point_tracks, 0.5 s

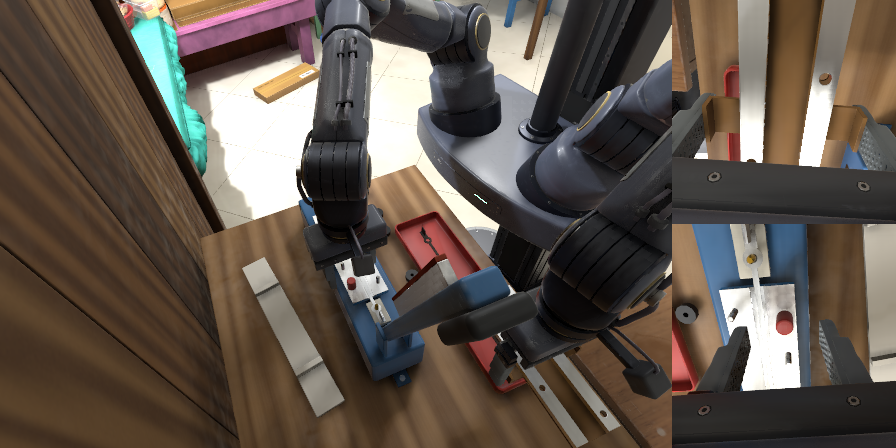R 23 79 650, 10 63 77, -93 34 -16, 54. L 262 177 529, 10 64 76, -93 33 -15, 103. Base. Camera 666, -10 -64 -76
0: (343.1, 225.2, 0.557)
1: (370.3, 263.9, 0.655)
2: (328.0, 280.3, 0.644)
10: (564.7, 314.9, 0.438)
11: (493.3, 375.5, 0.520)
12: (573.5, 339.9, 0.539)
base: (0.000, 0.000, 0.000)

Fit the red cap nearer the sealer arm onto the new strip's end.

0: (343.4, 227.9, 0.560)
1: (363.1, 269.0, 0.656)
2: (335.8, 279.5, 0.648)
10: (564.8, 314.6, 0.437)
11: (496.7, 374.0, 0.520)
12: (570.5, 341.1, 0.538)
